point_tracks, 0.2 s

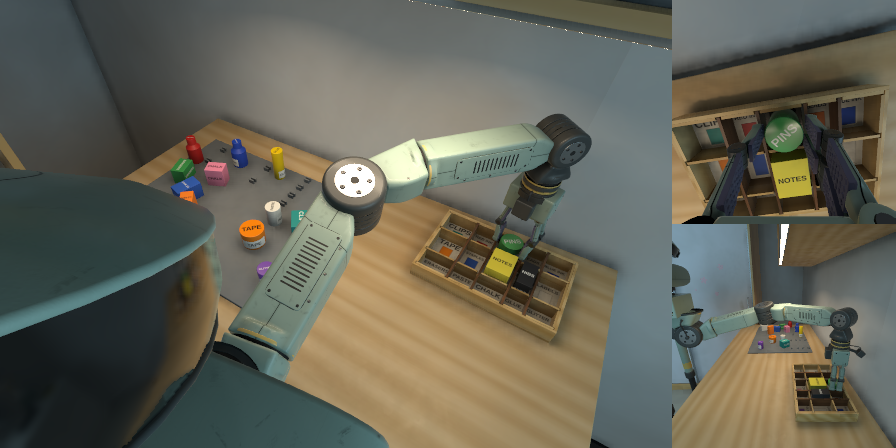R 371 34 834, 0 70 71, 72 50 -49, 51. Base. Camera 677, 0 -70 -71
0: (532.1, 196.7, 0.748)
1: (496.4, 230.8, 0.851)
2: (528.1, 248.3, 0.817)
base: (0.000, 0.000, 0.000)

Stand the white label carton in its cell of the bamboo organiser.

0: (533.6, 192.2, 0.740)
1: (495.7, 226.3, 0.845)
2: (531.4, 245.8, 0.807)
